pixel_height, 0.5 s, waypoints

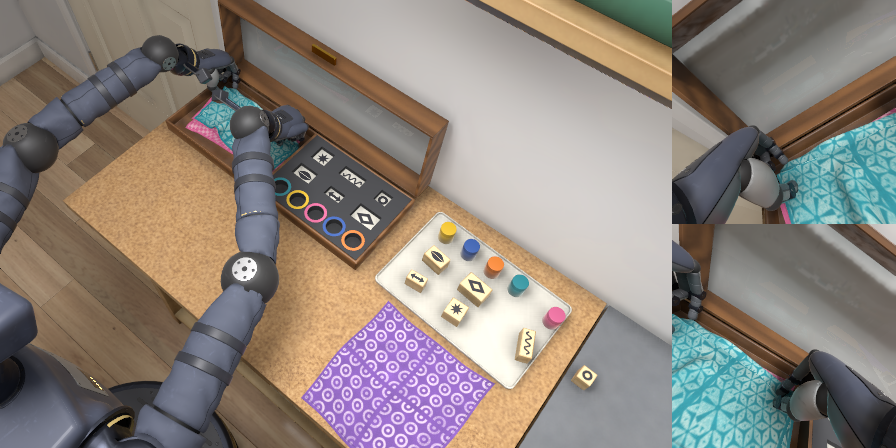R -98 1053 839, -5 99 14, 65 -7 76, 0, tips 15 38 125, 17 52 126, 7 45 63, -10 43 56, -22 42 51. L -232 1053 982, 17 99 0, -62 11 -78, 14, tips 15 -26 125, 15 -67 125, 7 -43 74, -10 -40 66, -22 -39 59. Base. Camera 1081, 2 86 51, 100 -2 0

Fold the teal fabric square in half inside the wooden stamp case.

R282137026500500500500t502517494i502485494m500500500r500500500l501499501 L229090023499500501486t500490500i501511501m500500500r500500500l500500499 B500500500
